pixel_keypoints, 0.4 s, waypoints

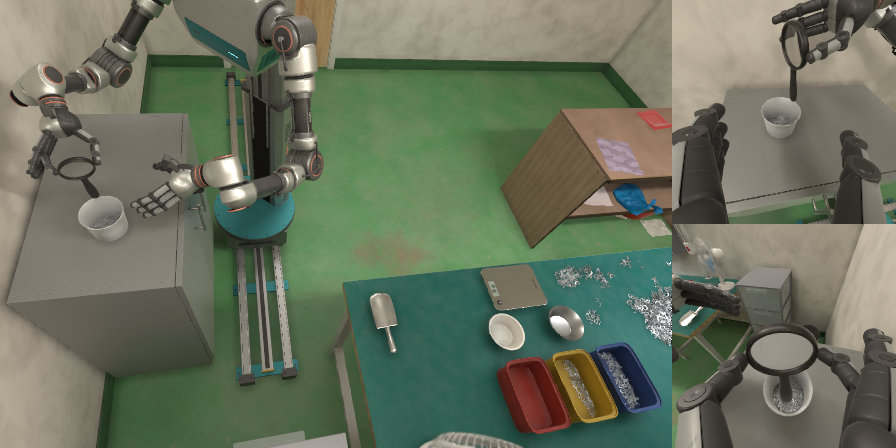R -680 -155 1014, 35 94 -2, -87 32 -38, 79, tips 0 -51 145, 23 91 138, 0 46 147, -23 94 136. L -501 -100 1053, -95 15 26, 2 -83 55, 126, tips 0 76 145, 23 -73 147, 0 -74 147, -23 -74 147. Base. Camera 2013, 14 -55 -82

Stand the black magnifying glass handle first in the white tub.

R234359542261414521226424530t500506500i500496501m500492499r500500499 L353432500322415498308474502t500500500i500500500m500500500r500500500 B500500500
